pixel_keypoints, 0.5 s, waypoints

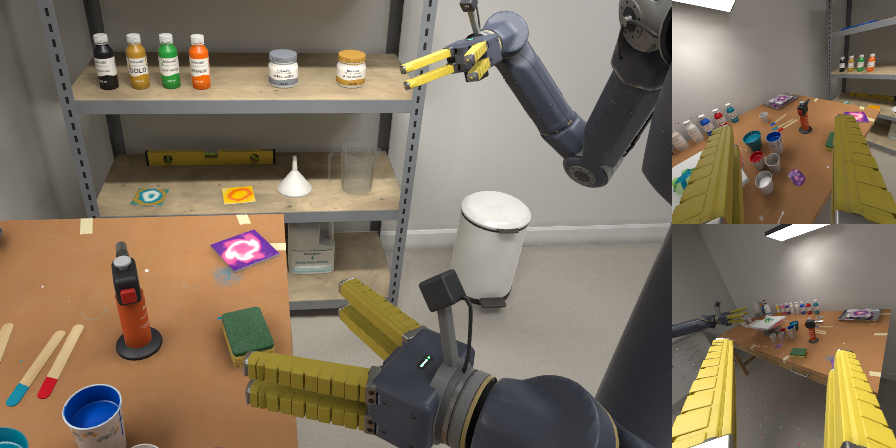R 173 -263 1014, -67 45 -59, -69 -7 72, 110. L -34 100 534, -82 -26 51, 58 -36 73, 110. Camera 686, 4 -83 -56

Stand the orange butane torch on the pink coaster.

R618257489612282489552292489
